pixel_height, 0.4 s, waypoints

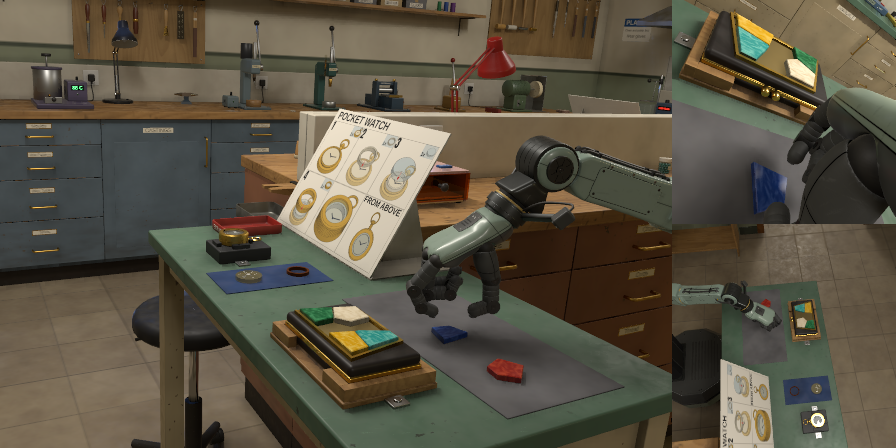R 192 375 921, 0 100 -1, -99 0 -12, 26, tips 22 25 129, 22 88 130, 8 53 89, -13 48 80. Base. Camera 404, 1 26 97, 100 -6 0

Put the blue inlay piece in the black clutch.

R451317027500555500501t500500500i500500500m500500500r500500500 B500500500
